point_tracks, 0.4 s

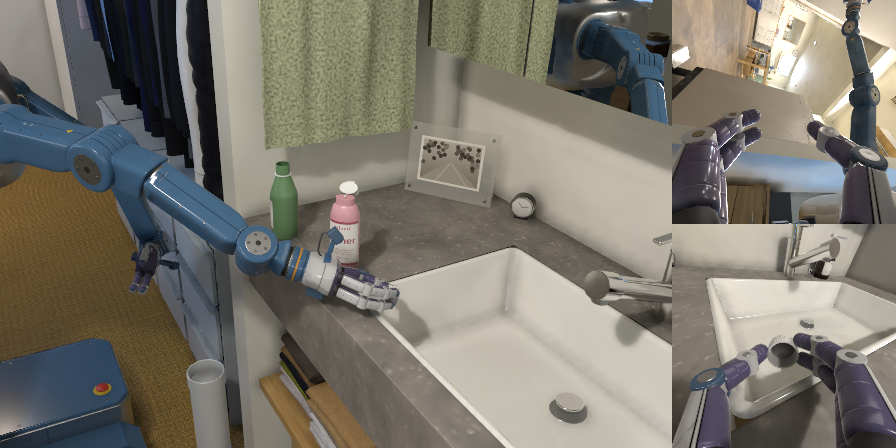R 87 119 1134, 95 31 7, -1 25 -97, 28, tips 0 -26 145, 12 18 147, -12 20 146. L -491 127 1653, 10 29 -95, 24 -94 -26, 51, tips 0 34 145, 12 -33 146, -12 -33 147. Camera 1495, 0 -89 -45
0: (319.1, 270.8, 1.126)
1: (384.6, 287.4, 1.157)
2: (386.3, 297.3, 1.111)
3: (0.000, -0.026, 0.145)
4: (0.012, 0.018, 0.147)
5: (-0.012, 0.020, 0.146)
10: (147.4, 257.7, 1.767)
11: (141.4, 260.9, 1.644)
12: (136.7, 286.7, 1.662)
13: (0.000, 0.034, 0.145)
14: (0.012, -0.033, 0.146)
15: (-0.012, -0.033, 0.147)

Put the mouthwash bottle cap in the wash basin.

0: (319.2, 271.0, 1.126)
1: (384.2, 285.4, 1.168)
2: (386.7, 299.6, 1.102)
3: (0.000, -0.033, 0.145)
4: (0.012, 0.033, 0.147)
5: (-0.012, 0.031, 0.146)
10: (147.4, 257.8, 1.768)
11: (141.4, 261.0, 1.644)
12: (136.7, 286.6, 1.662)
14: (0.012, -0.034, 0.147)
15: (-0.012, -0.033, 0.146)
